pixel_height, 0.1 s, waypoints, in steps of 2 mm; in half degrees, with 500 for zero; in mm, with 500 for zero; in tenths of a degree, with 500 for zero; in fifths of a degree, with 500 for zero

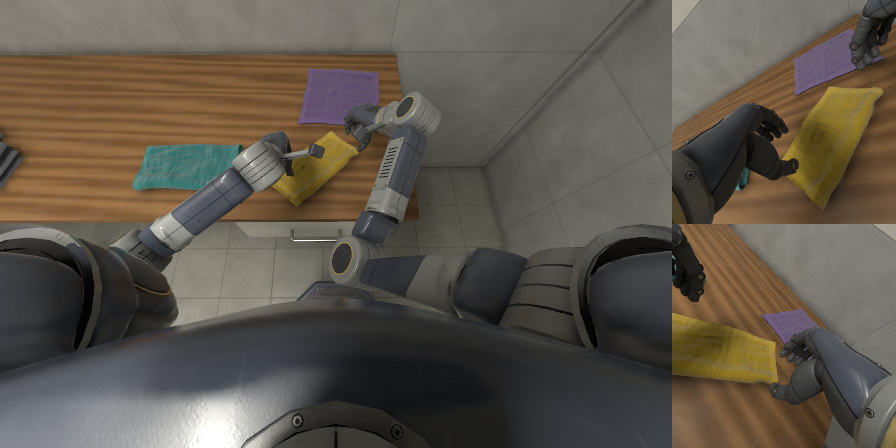R 53 533 462, -18 98 7, -45 -15 88, 44, tips 15 17 124, 21 76 125, 4 76 125, -13 77 121, -28 79 109. L -126 534 384, 7 99 15, 21 13 -97, 44, tips 15 -17 125, 21 -77 125, 4 -76 125, -12 -77 121, -28 -79 109. Base. Head 0 69. Camera 1445, 0 93 36, 100 0 0

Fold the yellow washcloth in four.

R354137458496507498501t500500500i500500500m500500500r500500500l500499500 L284153458497511497501t500500500i500499500m500500500r500500500l500500500 B500500500 E502495
